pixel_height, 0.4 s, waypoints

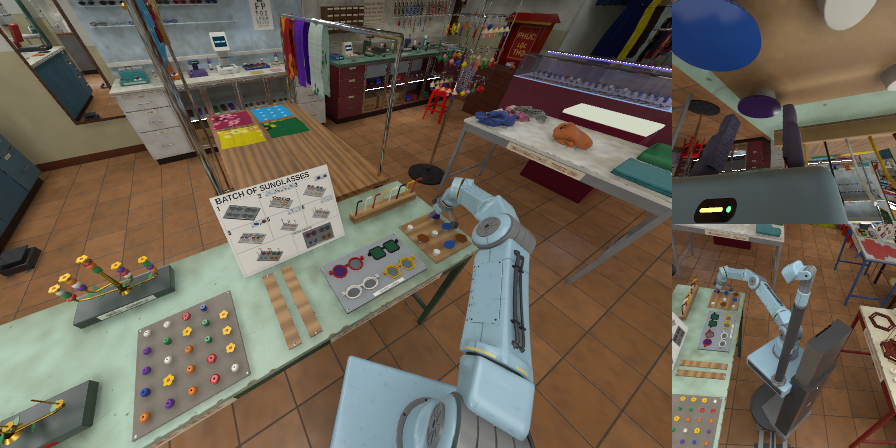R 422 678 711, -17 94 30, -87 0 -49, 53. Base. Head 15 46. Camera 713, 0 72 70, 100 0 0

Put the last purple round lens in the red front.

R430214030500500500500 B500500500 E499500
